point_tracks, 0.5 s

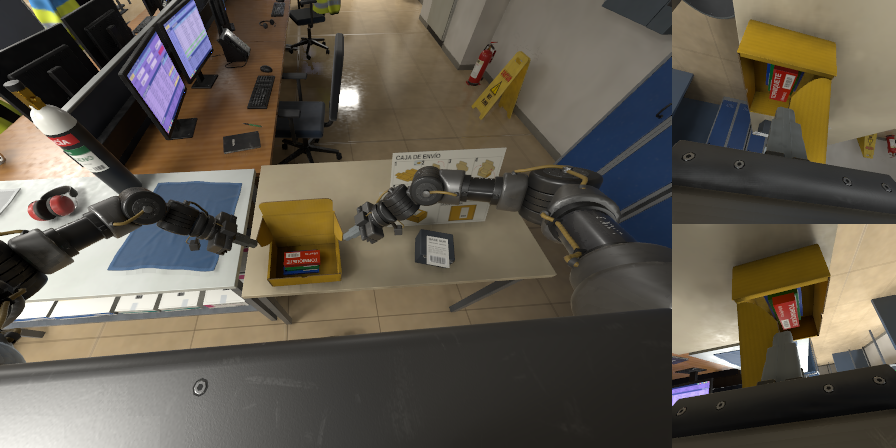R 38 39 724, -64 46 62, 8 84 -54, 0. L -260 61 711, 64 37 68, -9 -84 54, 0. Base. Head -4 57. Camera 813, 0 -54 -84
0: (375.0, 217.5, 0.649)
1: (346.5, 232.6, 0.729)
2: (347.2, 238.1, 0.718)
10: (213.2, 229.2, 0.630)
11: (252.0, 239.8, 0.716)
12: (251.3, 245.4, 0.705)
base: (0.000, 0.000, 0.000)
head: (-0.077, 1.000)

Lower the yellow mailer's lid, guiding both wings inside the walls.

0: (393.0, 203.7, 0.680)
1: (358.3, 211.5, 0.756)
2: (361.1, 227.6, 0.725)
10: (195.0, 217.8, 0.654)
11: (238.9, 219.7, 0.740)
12: (236.2, 237.6, 0.706)
